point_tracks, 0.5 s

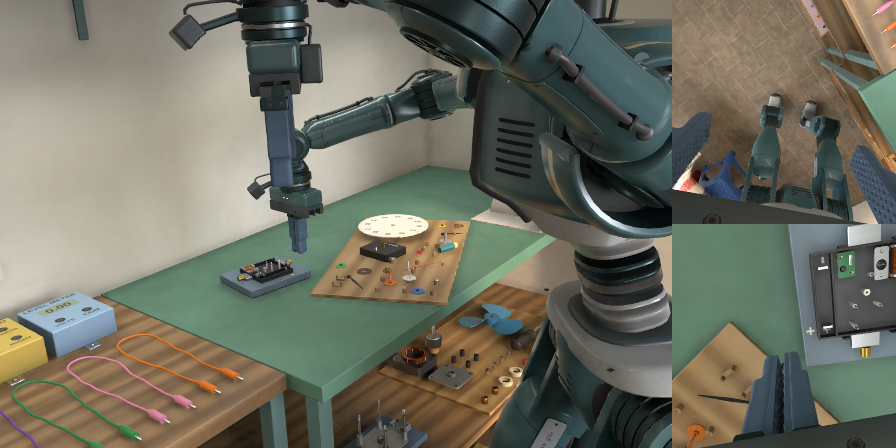R -74 44 1396, 6 95 30, -69 -18 70, 3. L -54 -67 711, 5 95 32, -3 -32 95, 110. Base. Camera 571, -5 -95 -32
0: (293.8, 187.5, 1.360)
1: (302.1, 245.9, 1.388)
2: (294.5, 243.5, 1.404)
10: (273.5, 38.4, 0.672)
11: (285.4, 145.0, 0.772)
12: (280.4, 174.1, 0.649)
base: (0.000, 0.000, 0.000)

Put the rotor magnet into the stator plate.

0: (244.7, 195.7, 1.396)
1: (253.5, 252.4, 1.424)
2: (247.0, 249.6, 1.443)
10: (273.2, 38.9, 0.672)
11: (285.2, 145.5, 0.772)
12: (280.2, 174.7, 0.649)
